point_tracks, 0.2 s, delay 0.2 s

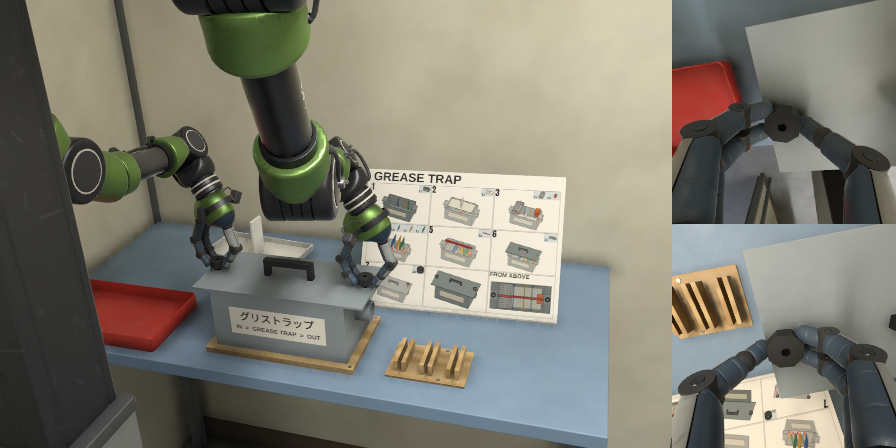R 57 103 1373, -1 90 44, -92 -18 35, 23, tips 0 -20 144, 12 19 146, -12 19 146. L -241 73 1473, 0 89 45, 84 25 -49, 22, tips 0 20 144, 12 -19 146, -12 -20 146. Base. Camera 831, -6 -91 -42
0: (366.3, 220.2, 1.320)
1: (375.2, 279.0, 1.365)
2: (354.4, 274.4, 1.380)
3: (0.000, -0.020, 0.144)
4: (0.012, 0.019, 0.146)
5: (-0.012, 0.019, 0.146)
10: (213.0, 205.9, 1.419)
11: (225.1, 261.7, 1.463)
12: (209.5, 256.0, 1.483)
13: (0.000, 0.020, 0.144)
14: (0.012, -0.019, 0.146)
15: (-0.012, -0.020, 0.146)
base: (0.000, 0.000, 0.000)

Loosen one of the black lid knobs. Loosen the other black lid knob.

0: (364.5, 218.1, 1.326)
1: (369.9, 273.9, 1.380)
2: (358.9, 278.1, 1.365)
3: (0.000, 0.000, 0.136)
4: (0.012, 0.003, 0.140)
5: (-0.012, 0.003, 0.140)
10: (212.5, 204.1, 1.425)
11: (223.3, 257.1, 1.478)
12: (210.4, 259.7, 1.468)
13: (0.000, -0.002, 0.135)
14: (0.012, -0.002, 0.140)
15: (-0.012, -0.001, 0.139)
